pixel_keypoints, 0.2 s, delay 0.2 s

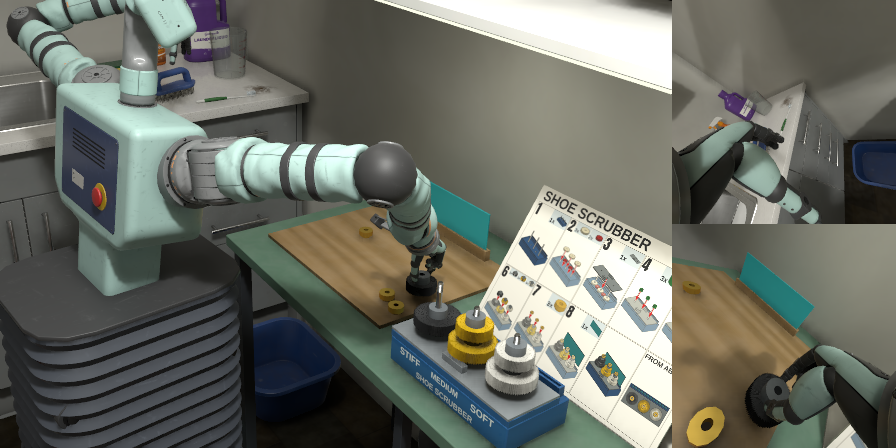R 172 100 1586, -15 80 58, 75 -28 59, 14, tips 13 20 104, 13 57 105, 5 37 59. L -380 -410 1955, -2 89 45, -19 44 -88, 81, tips 13 10 103, 18 -89 104, 3 -90 105. Base. Camera 862, 2 -89 -45

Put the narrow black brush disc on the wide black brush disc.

R607465432588546438596542433t502521493i503480493m500500496 L340173500336256500351240500 B500500500
